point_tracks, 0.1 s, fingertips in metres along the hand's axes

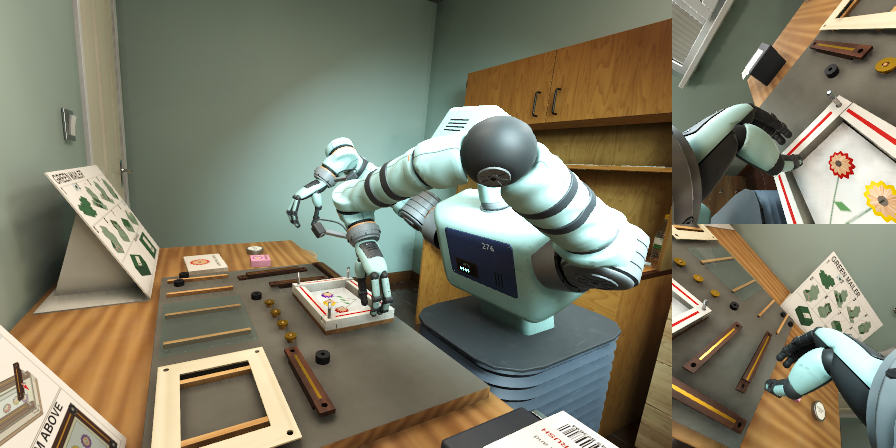R -79 -3 853, -5 98 19, -93 2 -36, 29, tips 12 18 104, 18 61 106, 3 60 105. L 62 147 599, -2 98 20, -43 -19 88, 27, tips 12 -20 104, 18 -59 106, 3 -59 105. Base. Camera 1131, 5 -98 -19
0: (306.0, 175.1, 0.831)
1: (313.8, 221.5, 0.862)
2: (295.3, 222.0, 0.844)
3 thumb: (0.012, 0.018, 0.104)
4 index: (0.018, 0.061, 0.106)
5 middle: (0.003, 0.060, 0.105)
10: (371.6, 239.9, 0.575)
11: (362.5, 298.6, 0.620)
12: (375.7, 309.1, 0.579)
13 thumb: (0.012, -0.020, 0.104)
14 index: (0.018, -0.059, 0.106)
15 middle: (0.003, -0.059, 0.105)
base: (0.000, 0.000, 0.000)

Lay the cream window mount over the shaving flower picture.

0: (308.5, 180.0, 0.814)
1: (316.5, 227.6, 0.841)
2: (296.7, 227.3, 0.832)
3 thumb: (0.013, 0.018, 0.105)
5 middle: (0.003, 0.061, 0.105)
10: (374.3, 220.7, 0.565)
11: (365.3, 281.8, 0.611)
12: (378.2, 291.3, 0.569)
15 middle: (0.003, -0.058, 0.105)
